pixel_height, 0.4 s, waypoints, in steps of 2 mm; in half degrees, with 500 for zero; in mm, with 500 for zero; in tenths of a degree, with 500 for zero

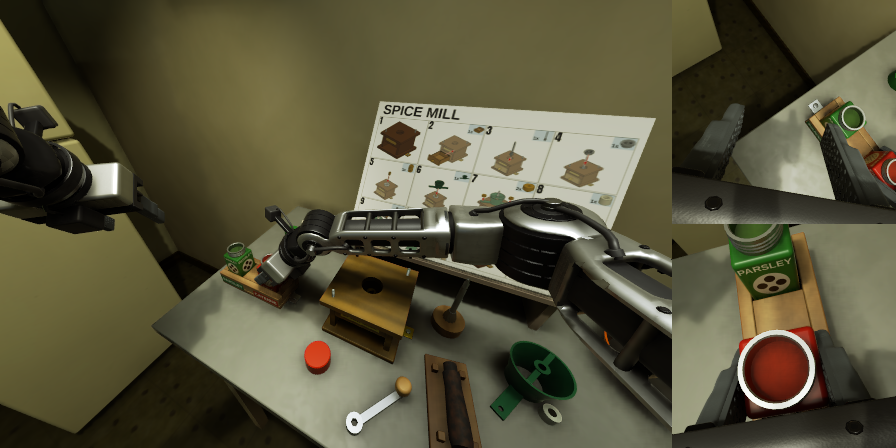R -153 384 355, -60 75 29, 44 1 90, 46. L -330 204 299, -18 79 59, 96 0 29, 61. Base. Camera 1269, 0 58 81, 100 0 0

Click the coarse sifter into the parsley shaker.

R268272440500500500515 L131218533 B500500500
